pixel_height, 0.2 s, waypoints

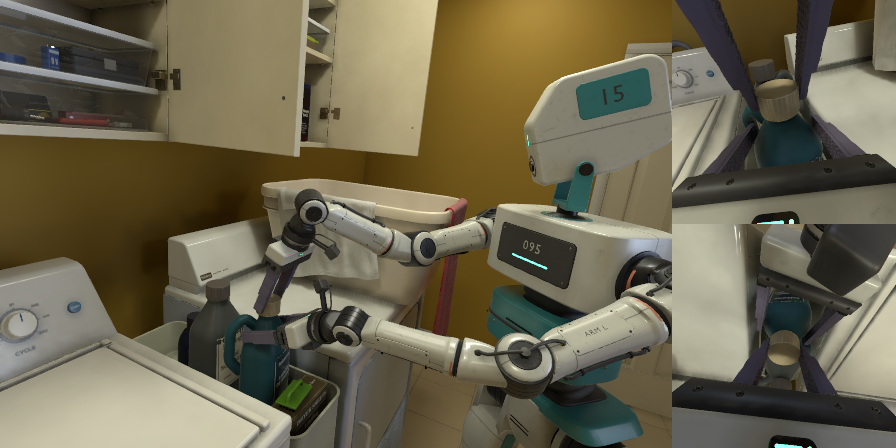R -126 381 812, -33 93 17, -45 1 -89, 54. L -131 452 815, -74 38 55, 60 0 80, 102. Camera 510, 2 22 98, 100 -8 0

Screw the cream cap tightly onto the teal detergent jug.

R266301128500500500518 L264334043498500497491
